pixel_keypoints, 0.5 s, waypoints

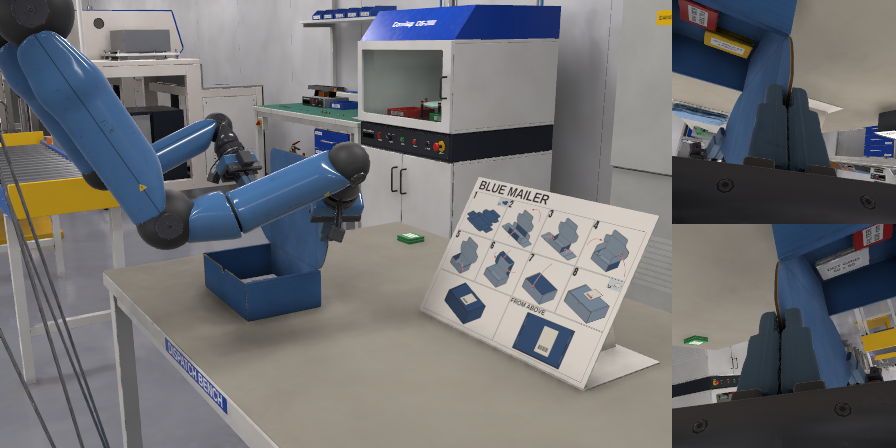R -18 17 1436, -18 54 82, -97 2 -22, 6. L -192 -58 1742, 47 82 -34, 72 -13 68, 6. Base. Camera 1342, -1 -97 -24

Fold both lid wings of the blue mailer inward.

R434464508465514498457512509 L367419439406470472405473471 B500500500
